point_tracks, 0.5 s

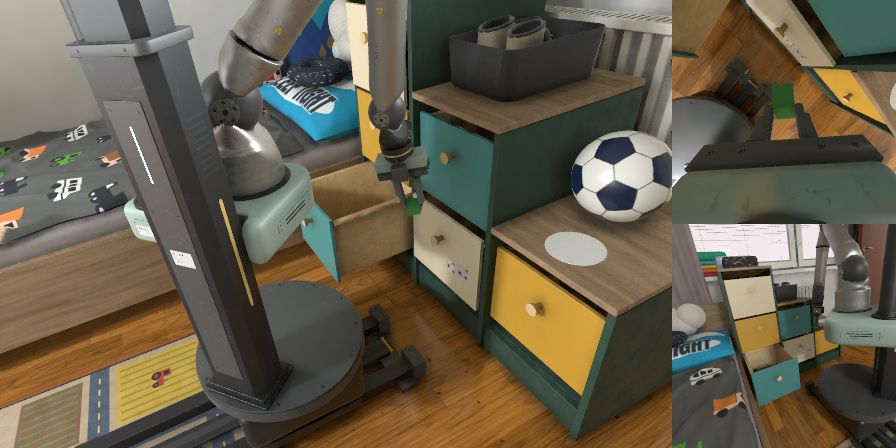R 176 -59 1017, 32 76 56, 91 -10 -40, 31. Base. Camera 913, -12 -83 -55
0: (398.3, 153.6, 0.950)
1: (400.2, 199.0, 1.027)
2: (421.7, 196.4, 1.007)
base: (0.000, 0.000, 0.000)

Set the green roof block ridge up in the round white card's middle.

0: (443.8, 166.2, 0.869)
1: (452.8, 213.3, 0.938)
2: (461.9, 213.2, 0.926)
